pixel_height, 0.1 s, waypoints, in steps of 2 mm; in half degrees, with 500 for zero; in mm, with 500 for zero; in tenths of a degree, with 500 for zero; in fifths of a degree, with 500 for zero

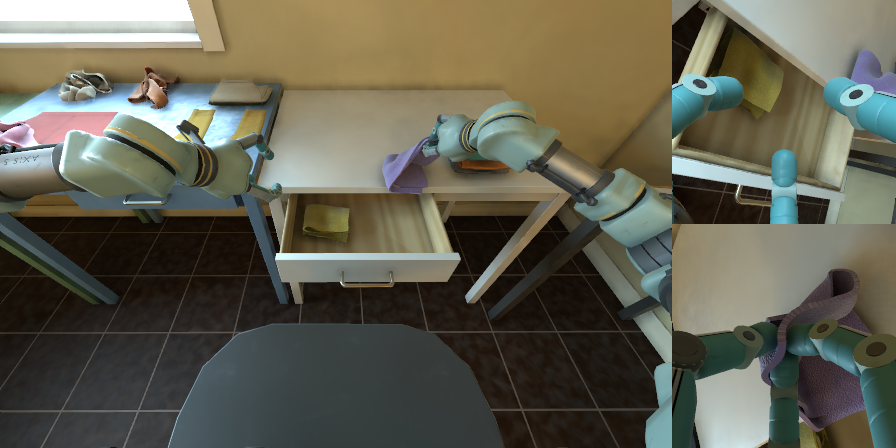R 243 368 592, -14 57 81, 10 82 -56, 3, tips 0 -11 144, 8 5 143, -7 4 143. L -142 333 420, 33 64 69, 27 -77 58, 56, tips 0 35 147, 31 -18 147, -32 -18 147. Base. Head 0 49. Camera 1293, 0 75 66, 100 0 0

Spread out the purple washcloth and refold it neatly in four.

R434126480499494500497t500506496i491495494m508495495 L262173480500500500499t500500500i500500500m500500500 B500500500 E499500
